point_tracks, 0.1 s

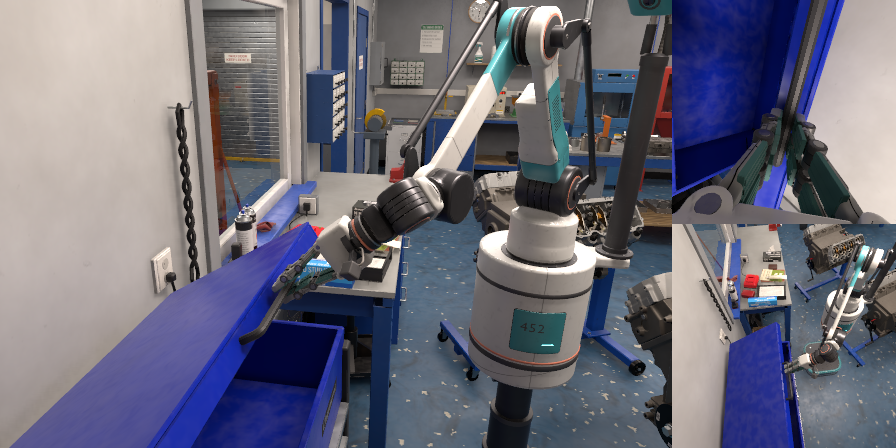R -83 108 908, -77 54 34, -61 -77 -16, 13. Camera 1775, 1 -94 -34
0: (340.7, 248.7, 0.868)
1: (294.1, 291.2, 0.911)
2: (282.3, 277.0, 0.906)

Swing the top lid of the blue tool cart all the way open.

0: (320.7, 221.8, 0.862)
1: (268.8, 260.3, 0.900)
2: (262.1, 251.1, 0.897)
